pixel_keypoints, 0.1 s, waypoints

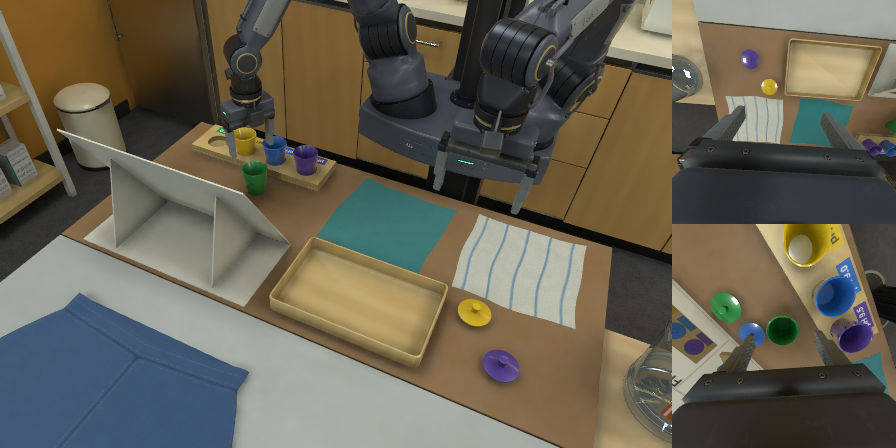R -199 -185 1197, -3 72 69, 82 -38 44, 86. L 216 -48 777, -3 72 69, -90 -32 30, 110. Base. Camera 822, 3 -73 -69

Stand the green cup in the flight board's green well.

R412322499396400499436379499 L658351500599433500681471500 B500501500
